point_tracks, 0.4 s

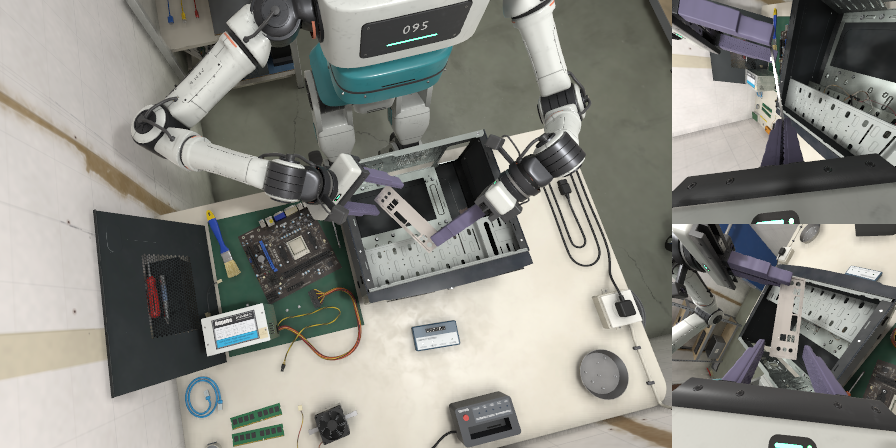R 101 -58 821, 72 5 69, -54 67 51, 71. L 211 28 794, -63 56 54, 48 -27 83, 2. Base. Camera 1802, -1 -22 -97
0: (343.1, 189.0, 0.738)
1: (396.8, 179.9, 0.798)
2: (370.4, 210.3, 0.845)
10: (488.1, 202.2, 0.729)
11: (439.9, 235.0, 0.804)
12: (437.0, 238.3, 0.785)
base: (0.000, 0.000, 0.000)

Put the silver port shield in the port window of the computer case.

0: (333.9, 185.2, 0.728)
1: (389.0, 176.2, 0.788)
2: (362.5, 207.5, 0.834)
10: (488.1, 202.1, 0.729)
11: (439.7, 235.1, 0.803)
12: (437.1, 238.0, 0.786)
